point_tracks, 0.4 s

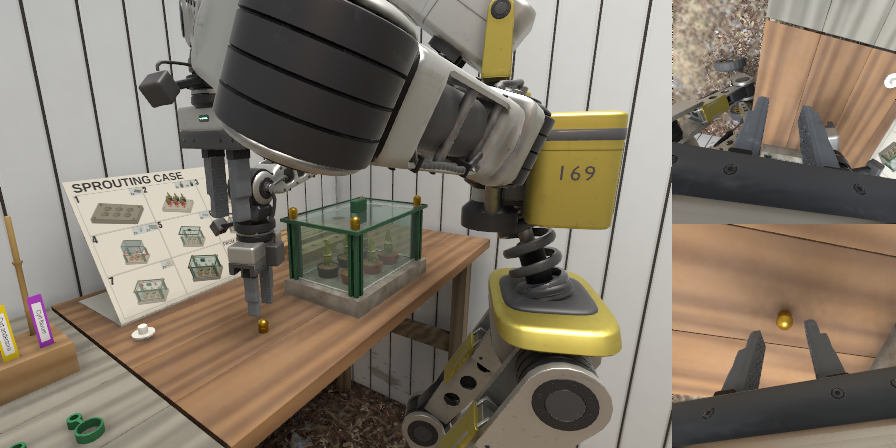R -134 140 671, 2 97 25, 26 -25 93, 41. L -129 -18 459, 2 97 24, -79 -13 60, 31. Base. Camera 1156, -2 -97 -25
0: (254.9, 237.2, 0.641)
1: (252.0, 309.5, 0.643)
2: (267.3, 294.5, 0.700)
10: (220.3, 105.5, 0.430)
11: (216.7, 206.1, 0.474)
12: (242.7, 210.7, 0.443)
base: (0.000, 0.000, 0.000)

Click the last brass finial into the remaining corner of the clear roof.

0: (257.3, 255.7, 0.649)
1: (254.5, 327.0, 0.651)
2: (269.4, 310.7, 0.708)
10: (220.4, 105.5, 0.430)
11: (216.8, 206.1, 0.474)
12: (242.7, 210.7, 0.444)
